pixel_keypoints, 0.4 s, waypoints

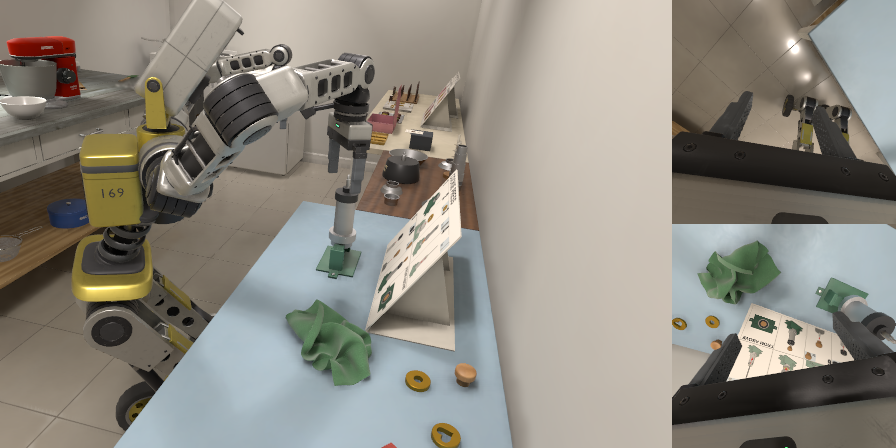R 16 -97 949, -9 90 43, -37 -43 82, 110. L -187 -334 1512, -9 90 43, 43 42 -80, 72. Base. Camera 633, 9 -90 -43

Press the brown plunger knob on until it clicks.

R513342499519445500495413500 L444291500447352500438342500 B503500626
